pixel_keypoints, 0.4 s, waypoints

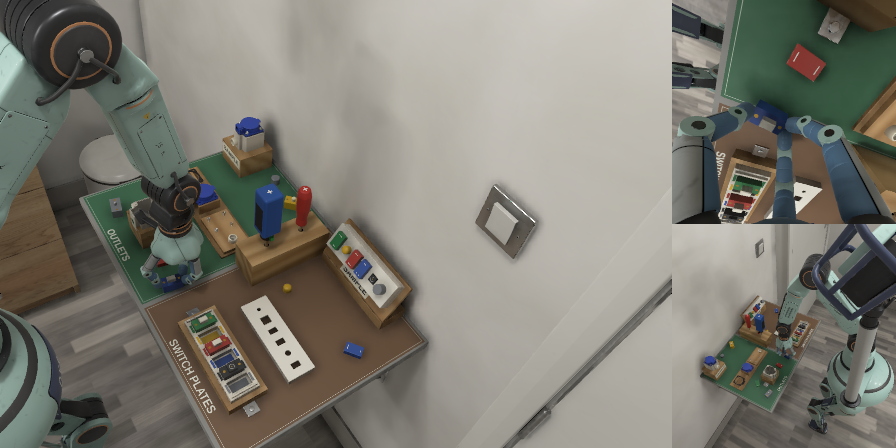R -311 102 1120, -14 65 74, 87 -27 41, 28, tips 0 -46 147, 8 6 147, -8 6 147. Base. Camera 1776, 14 -66 -74

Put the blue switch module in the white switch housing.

R345508442341573449357565444t500510499i495493496m505494496
